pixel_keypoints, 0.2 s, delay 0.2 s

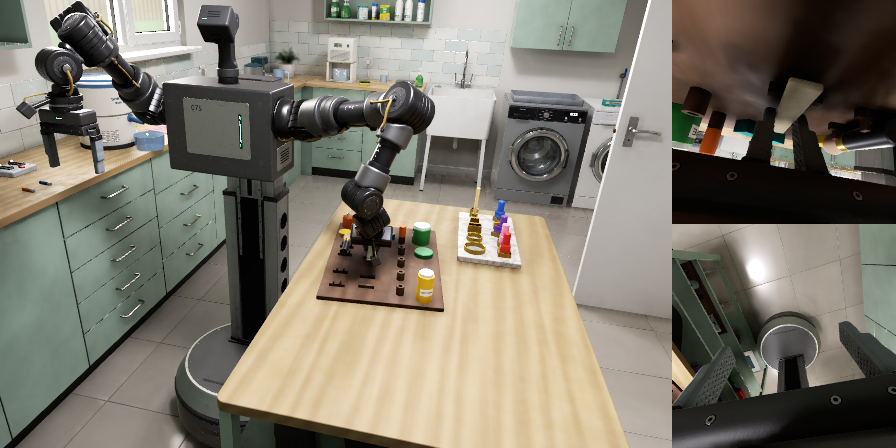R -572 -131 1105, -3 92 40, -96 -15 25, 110. L 103 66 1443, 7 37 93, -99 -8 11, 19. Base. Camera 665, 3 -92 -40

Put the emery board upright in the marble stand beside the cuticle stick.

R232329500 L535508499532530498538531500 B500500500
